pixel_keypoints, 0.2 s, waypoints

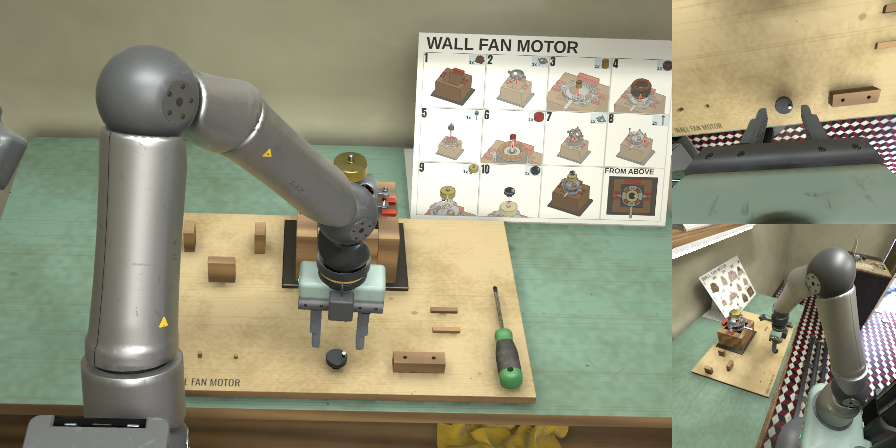R 3 155 1529, -5 76 65, 100 5 1, 48. Base. Camera 1191, 4 -75 -65

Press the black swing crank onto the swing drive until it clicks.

R505591508475682508525687508 B500500500
